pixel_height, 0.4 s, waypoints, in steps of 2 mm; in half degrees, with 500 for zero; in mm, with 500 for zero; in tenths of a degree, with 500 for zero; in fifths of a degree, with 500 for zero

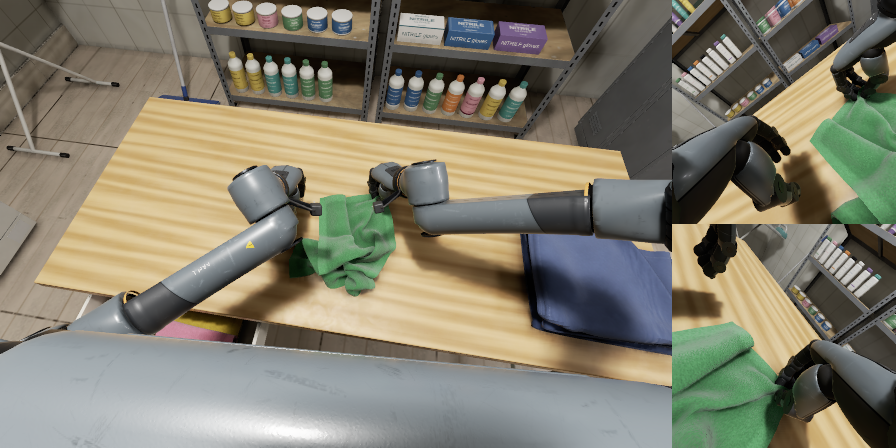R 107 660 425, 0 100 0, -37 0 93, 1, tips 18 42 121, 25 59 125, 6 59 124, -13 53 121. L -91 603 375, 1 100 0, -11 0 -99, 39, tips 17 -19 123, 26 -75 125, 6 -75 125, -15 -75 121. Base. Head 5 62. Camera 1482, 0 88 47, 100 0 0

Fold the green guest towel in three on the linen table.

R389194413499510500499t502520491i499482493m500492496r500500500 L301202435500492500501t500500500i500500500m500499500r500500500 B500500500 E499500
